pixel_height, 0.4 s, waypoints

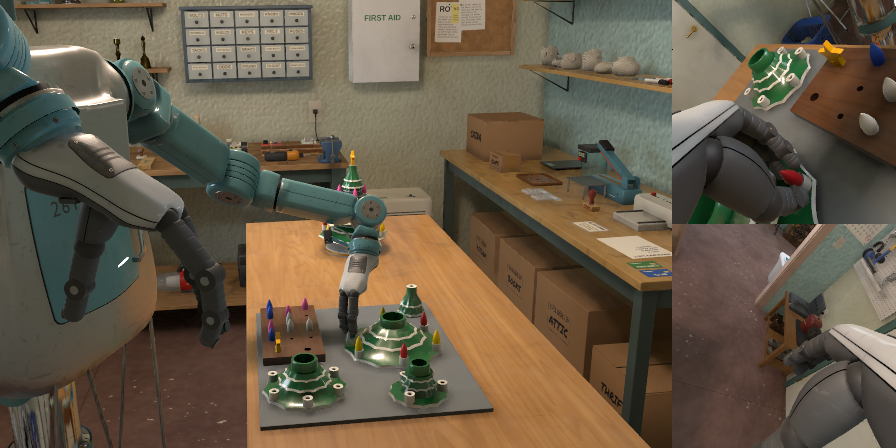R -147 207 487, 0 100 0, 96 0 -28, 96, tips 15 -12 123, 21 106 124, 4 106 125. L 21 576 1295, -2 100 1, 19 0 98, 17, tips 15 -31 124, 24 -63 125, 6 -64 125. Base. Camera 619, 0 28 96, 100 2 0

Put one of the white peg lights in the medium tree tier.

L350314061500500500503t500501500i500499500m500498500 B500500500
